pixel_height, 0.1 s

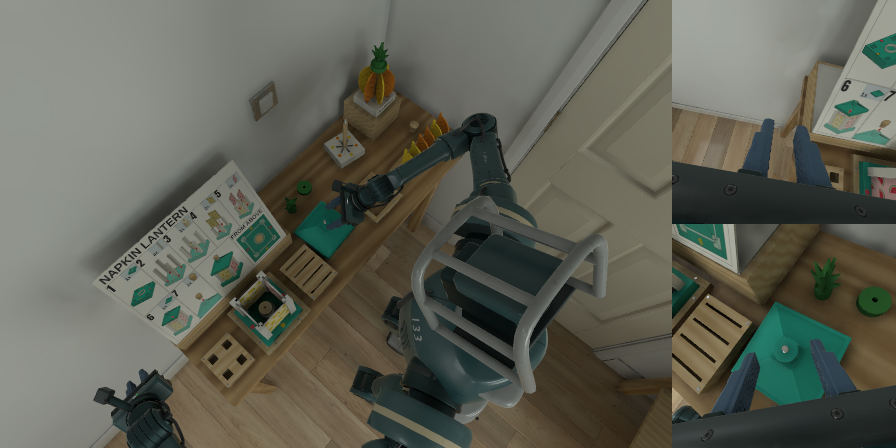R -10 1140 505, -62 78 -4, -6 0 100, 54. L -431 990 42, -50 74 44, 67 1 75, 22. Base. Camera 1247, 0 92 39, 100 -1 0

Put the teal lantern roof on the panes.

R326219080500500500500 L137380257 B500500500
